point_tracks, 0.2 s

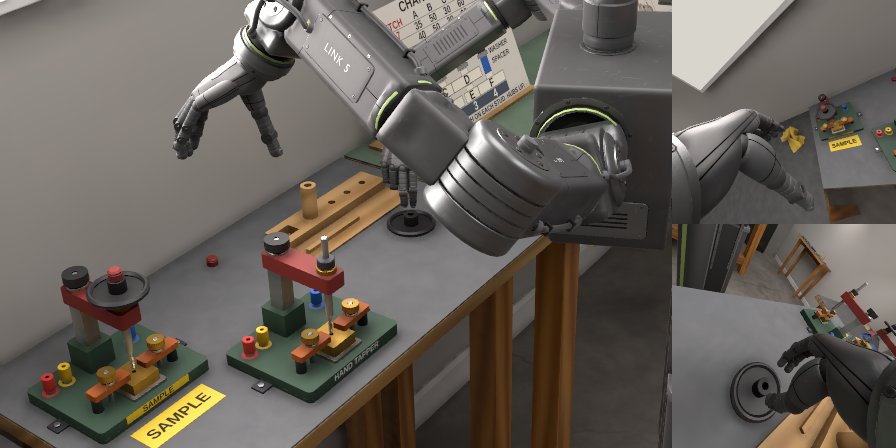R 130 -51 1968, 7 86 50, -13 50 -86, 37, tips 12 15 105, 20 64 105, 5 65 105, -8 34 55, -18 33 50. L -115 -86 1242, 7 86 50, 96 7 -26, 81, tips 13 10 103, 18 -89 104, 3 -90 105, -11 -90 102, -24 -88 86. Base. Camera 1010, -7 -86 -50
0: (406.3, 132.2, 1.909)
1: (409.8, 186.2, 1.993)
2: (407.5, 201.9, 1.944)
3: (0.012, 0.015, 0.105)
4: (0.020, 0.064, 0.105)
5: (0.005, 0.065, 0.105)
6: (-0.008, 0.034, 0.055)
7: (-0.018, 0.033, 0.050)
10: (218.5, 43.0, 1.182)
11: (274.4, 147.6, 1.230)
12: (189.2, 142.6, 1.255)
13: (0.013, 0.010, 0.103)
14: (0.018, -0.089, 0.104)
15: (0.003, -0.090, 0.105)
16: (-0.011, -0.090, 0.102)
17: (-0.024, -0.088, 0.086)
base: (0.000, 0.000, 0.000)

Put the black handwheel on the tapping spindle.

0: (406.9, 138.7, 1.914)
1: (410.3, 192.5, 1.998)
2: (408.1, 208.0, 1.950)
3: (0.012, 0.016, 0.105)
4: (0.020, 0.063, 0.105)
5: (0.005, 0.064, 0.105)
10: (218.5, 43.0, 1.182)
11: (274.5, 147.6, 1.230)
12: (189.3, 142.5, 1.255)
